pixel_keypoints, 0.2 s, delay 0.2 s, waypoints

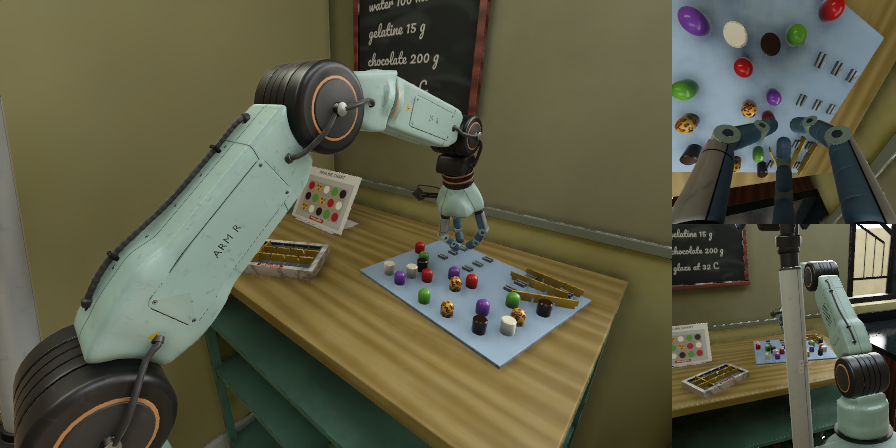R 282 40 777, 23 82 51, 88 -41 26, 18, tips 0 -17 147, 14 8 147, -15 8 146. Base. Camera 454, -3 -92 -39

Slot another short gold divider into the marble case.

R674465462666542464680528469t500500499i500500500m501501500 B500500500
